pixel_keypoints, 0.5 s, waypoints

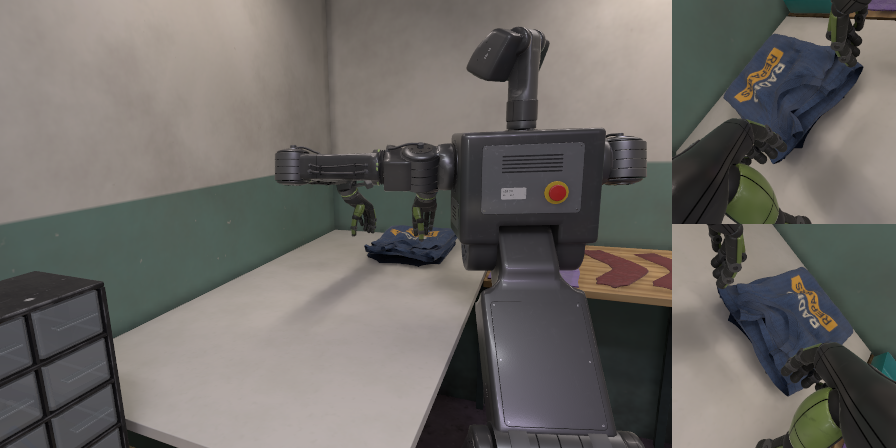R 267 35 1396, 4 99 13, 6 -14 99, 75, tips 15 2 124, 21 92 125, 4 92 125, -13 92 122, -27 90 109. L 91 23 1474, -2 99 16, -68 11 -73, 75, tips 14 -2 124, 21 -92 126, 4 -92 125, -12 -92 122, -28 -93 108. Base. Camera 461, -4 -98 -20

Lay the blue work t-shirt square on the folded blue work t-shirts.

R581454497585513496580505502t500499500m500500499l499503498 L526451498518506502534501497t500500500i500500500r500500500l500500499 B500500500
